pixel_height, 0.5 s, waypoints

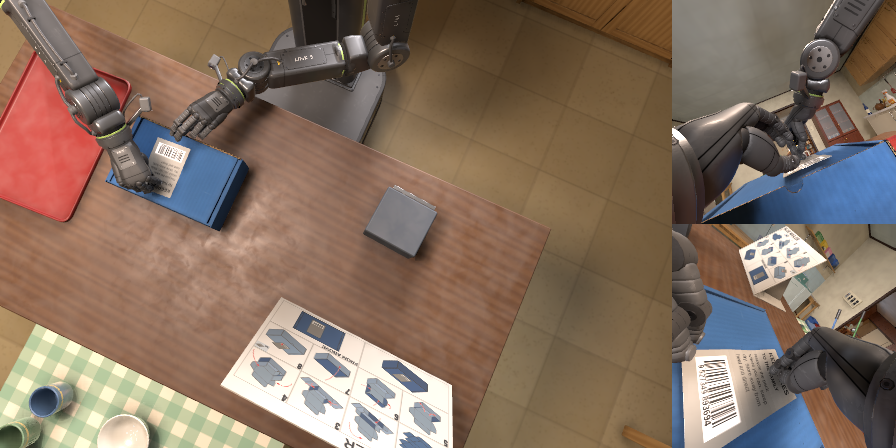R -378 957 210, 7 98 -20, 36 -22 -91, 0, tips 13 42 99, 21 38 104, 4 36 102, -8 35 51, -18 33 46. L -318 931 311, -70 44 -55, 17 86 48, 20, tips 13 -23 105, 20 -56 105, 5 -55 106, -8 -34 55, -18 -33 50. Base. Camera 1047, 1 99 13, 100 -1 0

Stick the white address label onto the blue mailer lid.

R152178105504506500500t495497500i503504501m499505504r500500499l500500500 L225154152514497465556t500530500i500469500m500469500r500500500l500500499 B500500500
